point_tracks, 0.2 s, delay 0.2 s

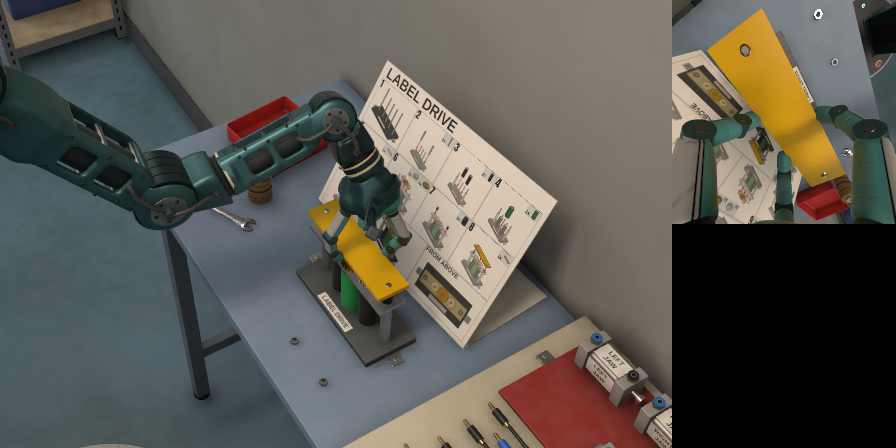R 46 29 1472, -4 68 73, -88 -37 30, 66, tips 0 -38 150, 42 24 152, -33 19 151. Base. Camera 1263, 1 -68 -74
0: (368.8, 188.0, 1.384)
1: (387.9, 251.7, 1.459)
2: (340.0, 231.2, 1.485)
3: (0.000, -0.038, 0.150)
4: (0.042, 0.024, 0.152)
5: (-0.033, 0.019, 0.151)
base: (0.000, 0.000, 0.000)

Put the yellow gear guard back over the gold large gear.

0: (368.4, 187.4, 1.385)
1: (383.4, 249.2, 1.462)
2: (344.0, 232.4, 1.484)
3: (0.000, -0.033, 0.149)
4: (0.023, 0.013, 0.148)
5: (-0.022, 0.020, 0.149)
